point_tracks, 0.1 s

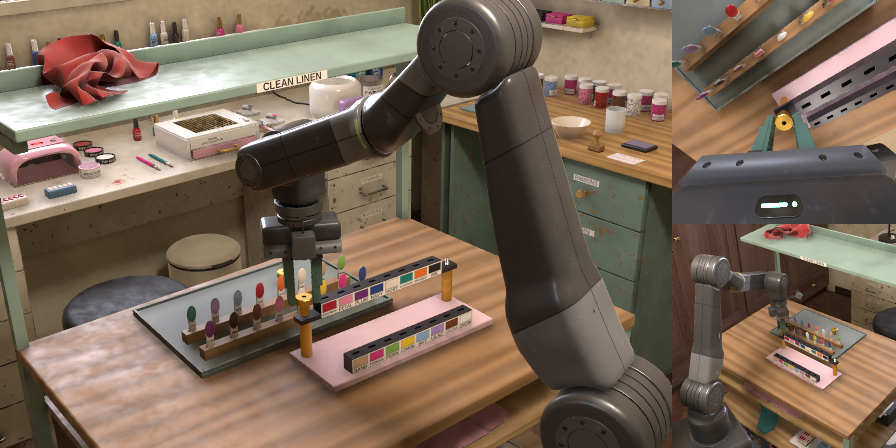R -48 104 1257, 3 92 39, 99 -9 13, 26. Base. Camera 706, -3 -92 -39
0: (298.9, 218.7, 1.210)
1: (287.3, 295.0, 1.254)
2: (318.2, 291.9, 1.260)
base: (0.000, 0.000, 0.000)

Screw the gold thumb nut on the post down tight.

0: (299.4, 219.0, 1.210)
1: (290.8, 292.1, 1.263)
2: (314.8, 295.4, 1.252)
